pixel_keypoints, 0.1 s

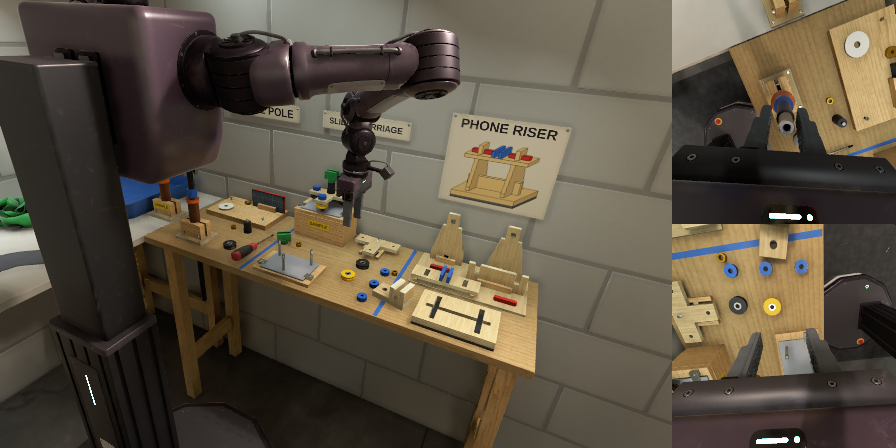R 43 -17 1032, -5 90 44, -48 36 -80, 50. L -457 -165 1220, -20 77 60, 78 -24 57, 28. Base. Camera 649, 5 -90 -44

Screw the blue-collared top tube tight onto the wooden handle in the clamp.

R519425500 L355366510359417506348422496 B500500500
